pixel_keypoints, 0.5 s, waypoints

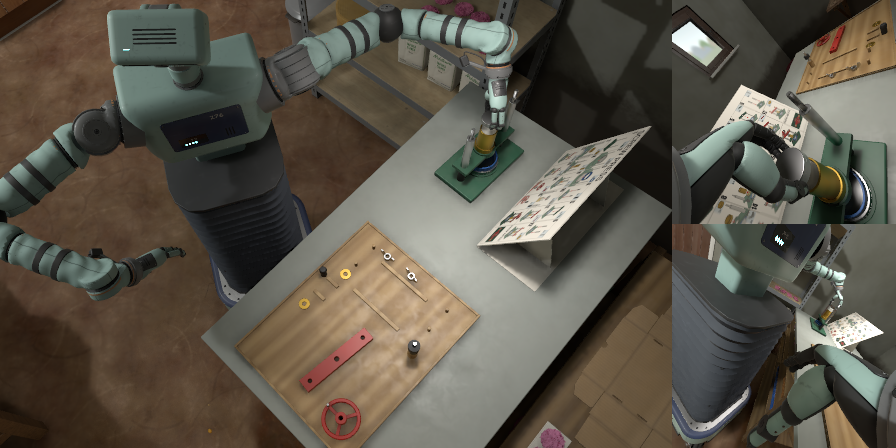R -428 94 1403, -2 21 98, 85 -51 13, 81, tips 13 -10 103, 18 89 104, 3 90 105. L 404 -277 1487, 6 45 89, -15 -88 46, 41, tips 13 -12 105, 18 -66 105, 3 -66 105. Base. Camera 1447, -6 -45 -89

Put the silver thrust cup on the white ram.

R312544500 L662297503650333500656354505t501487498i500508499m500505499 B500500500
